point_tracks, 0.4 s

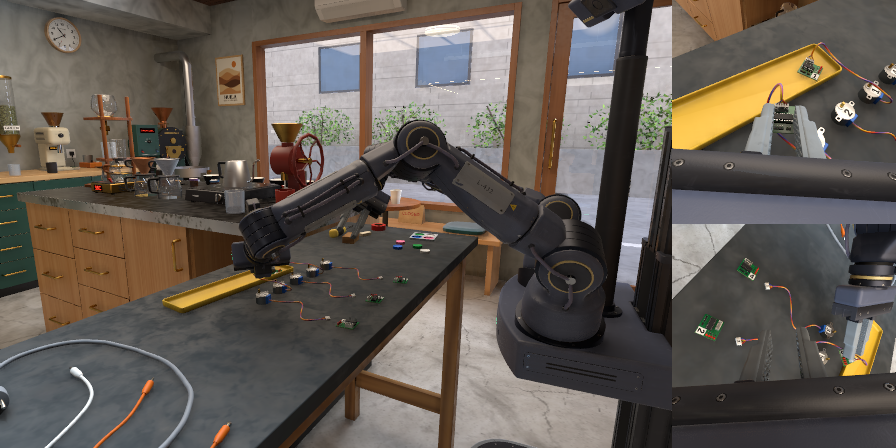R 27 12 916, -38 79 -49, -86 -49 -13, 24. L -170 94 925, -20 35 91, 96 -9 25, 19. Camera 349, 0 -98 -21
0: (366.0, 187.5, 0.974)
1: (355.9, 233.1, 0.919)
2: (338.8, 223.3, 0.913)
10: (260.6, 249.6, 0.815)
11: (267.4, 264.4, 0.930)
12: (249.5, 266.5, 0.920)

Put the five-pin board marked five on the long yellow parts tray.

0: (366.1, 187.4, 0.974)
1: (356.0, 233.1, 0.919)
2: (338.9, 223.3, 0.913)
10: (249.0, 255.0, 0.837)
11: (254.3, 269.2, 0.950)
12: (240.3, 270.5, 0.942)
